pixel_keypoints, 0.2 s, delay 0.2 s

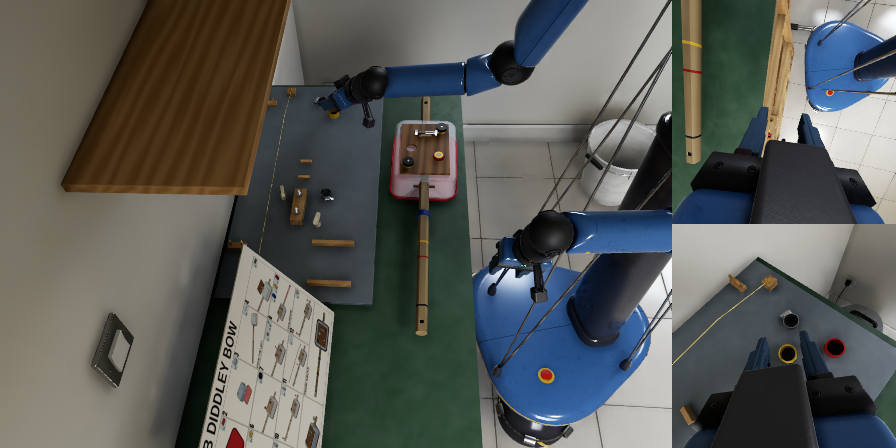R -11 -342 1601, -48 0 88, 70 -60 38, 44. L 355 93 1209, -7 35 94, 99 13 2, 44. Base. Camera 1142, -8 -59 -80

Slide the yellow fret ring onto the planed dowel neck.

R518315516489335516503320513 L690539500 B500500500
